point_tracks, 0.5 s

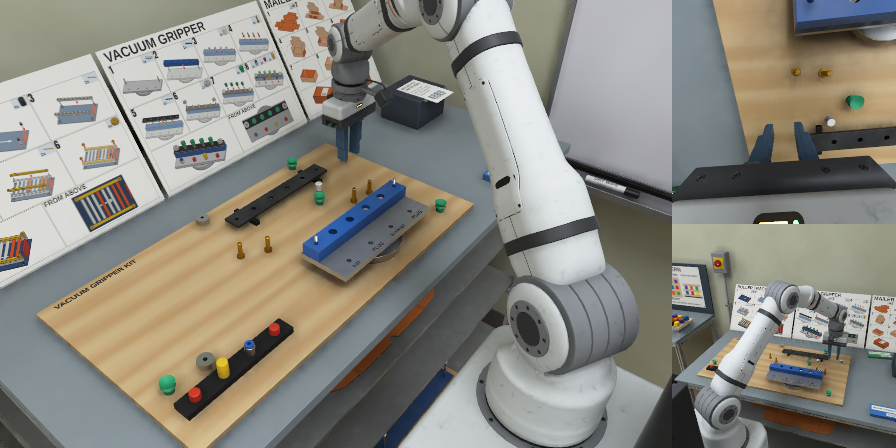R 26 -149 1209, 0 80 60, -64 46 -62, 28. Base. Camera 680, 1 -80 -60
0: (348.6, 94.4, 1.137)
1: (354.9, 145.1, 1.223)
2: (340.2, 154.1, 1.194)
base: (0.000, 0.000, 0.000)

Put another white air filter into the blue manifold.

0: (343.7, 91.9, 1.194)
1: (350.0, 140.3, 1.281)
2: (335.9, 148.8, 1.252)
